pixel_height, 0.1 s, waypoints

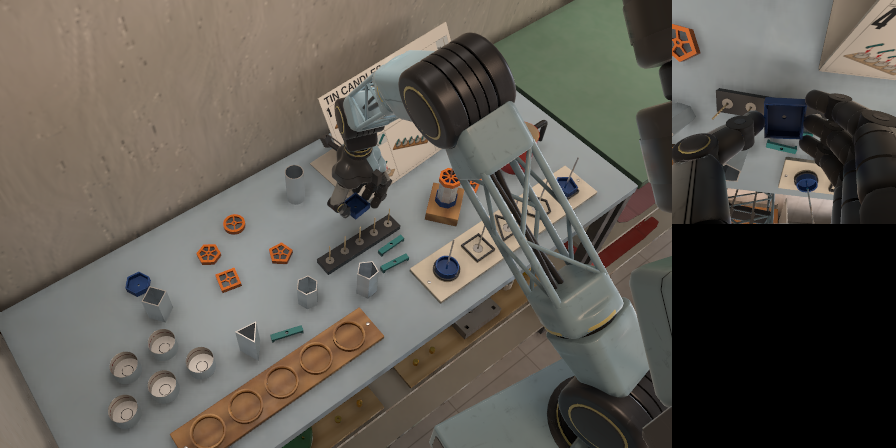R 48 1223 936, 0 100 0, 71 0 70, 44, tips 0 -34 176, 30 32 178, 0 33 178, -30 31 178. Base. Camera 1349, 0 81 58, 100 0 0

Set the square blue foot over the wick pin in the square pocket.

R387196155499457500486t500502499i500499500m500496499r500500500 B500500500
